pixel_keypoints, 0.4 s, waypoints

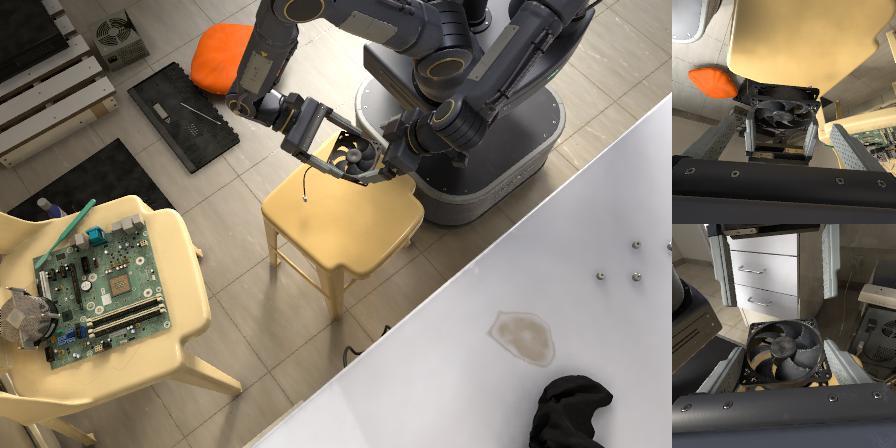R 20 -145 1174, 85 47 23, -38 86 -35, 91. L 78 -138 1125, -54 10 84, -37 86 -34, 110. Camera 1603, -4 -38 -92

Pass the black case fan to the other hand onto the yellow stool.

R457346500518361498499423501 L562382544512442541536362539
